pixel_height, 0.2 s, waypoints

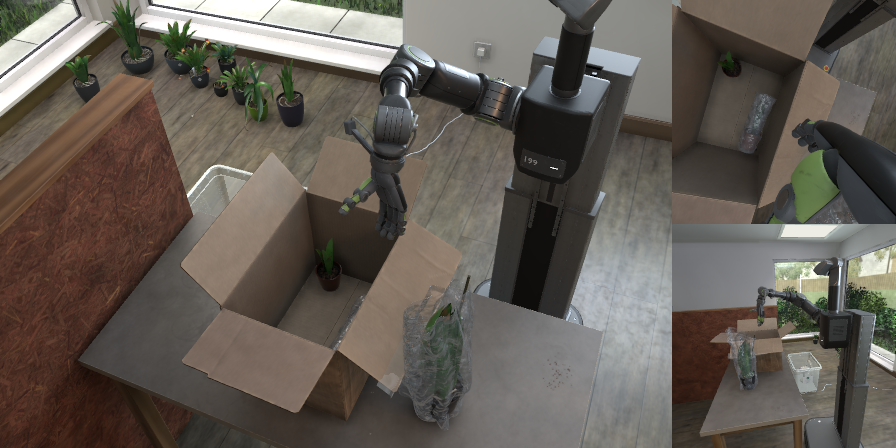R -16 951 897, -61 58 -55, 52 81 28, 83, tips 16 -17 107, 25 115 100, 7 117 105, -11 117 100, -32 110 81. Camera 1416, -5 73 68, 100 7 0

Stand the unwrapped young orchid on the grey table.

R348221453521464519500t500499500i500500500m500500500r500500500l500500500
